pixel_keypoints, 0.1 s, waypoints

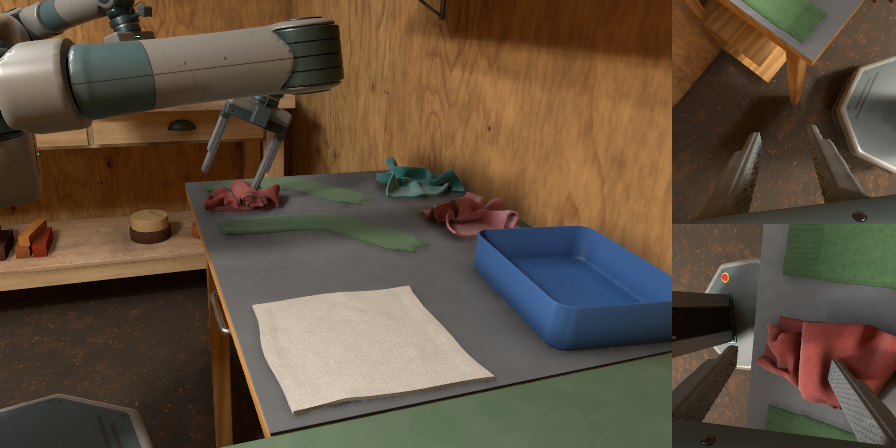R -218 -102 1202, -42 89 21, 86 31 41, 100. L -455 -305 1426, 28 94 20, -42 30 -86, 48. Base. Camera 1203, 3 -94 -35

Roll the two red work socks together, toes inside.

R418339497372409501428432499 L300244500 B500500500
